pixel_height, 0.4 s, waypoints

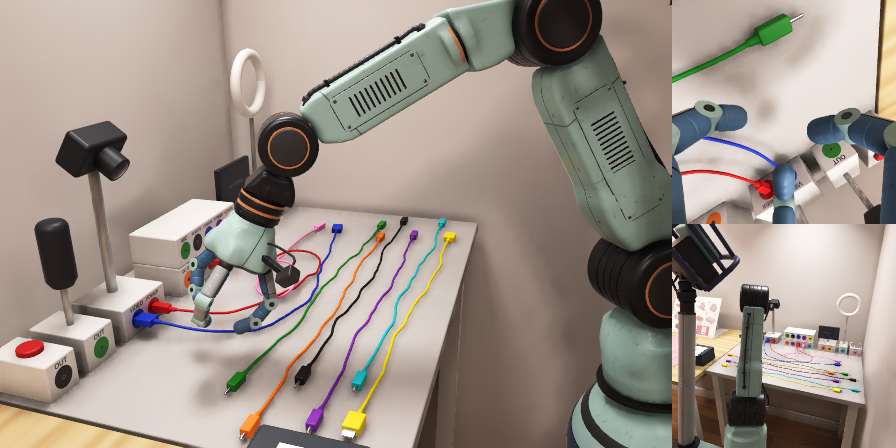R -169 381 680, -43 90 -12, -86 -44 -25, 47, tips 0 -39 141, 24 14 133, -24 13 133. Base. Camera 446, -1 35 94, 100 2 0

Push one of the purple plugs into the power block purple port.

R235330065498470502489t500500500i492495500m508496500 B500500500
